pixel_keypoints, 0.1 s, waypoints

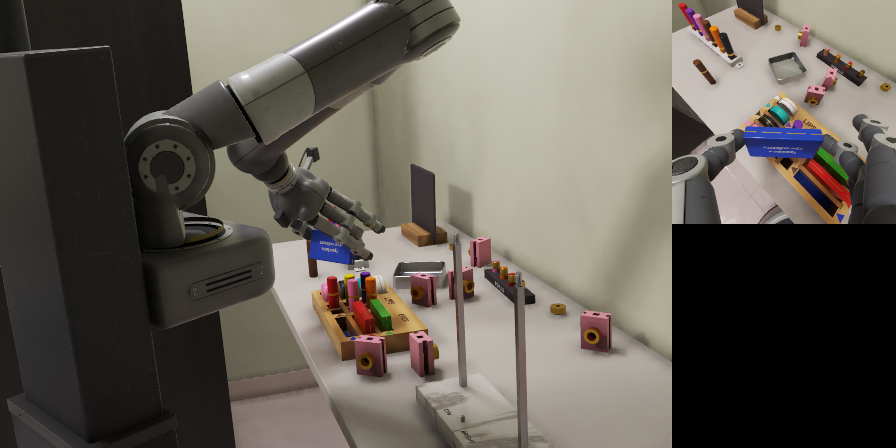R -11 20 1587, 47 56 69, 79 8 -60, 94, tips 0 -60 176, 30 94 176, 0 57 178, -30 94 176. Base. Camera 593, -8 -97 -24

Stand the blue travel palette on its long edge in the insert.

R459463496475510493513519494t500520499i500500500m500470496r500500500 B500500500
